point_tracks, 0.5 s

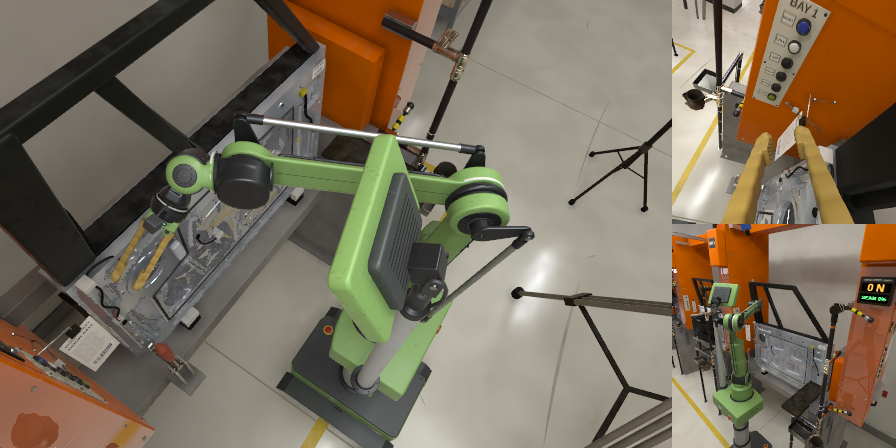R -411 106 899, -56 80 23, -81 -45 -38, 26. Camera 1417, 10 -50 -86
0: (156.0, 228.1, 0.871)
1: (139.2, 280.9, 0.908)
2: (116.6, 271.5, 0.891)

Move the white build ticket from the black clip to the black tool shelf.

0: (163.7, 245.3, 0.996)
1: (141.1, 293.0, 1.011)
2: (124.5, 280.4, 1.009)
